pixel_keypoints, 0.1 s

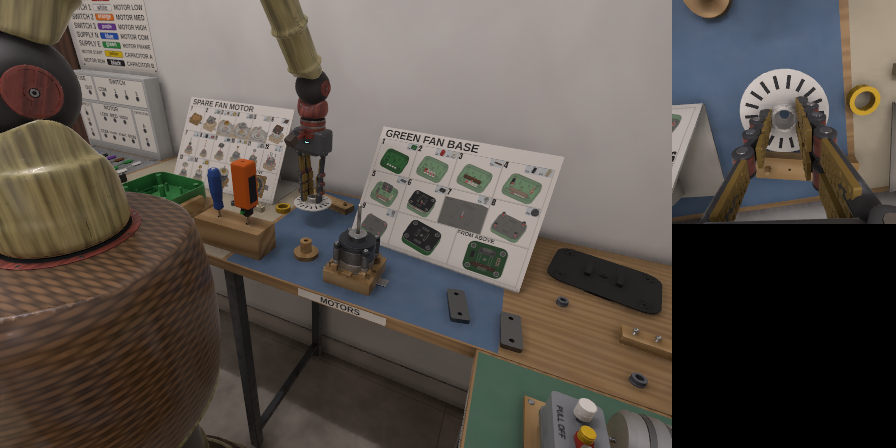R -63 -82 962, -3 87 49, -83 -30 48, 26. Base. Camera 484, 3 -88 -48

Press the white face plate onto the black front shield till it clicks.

R482373440488443445477439441 B500500500
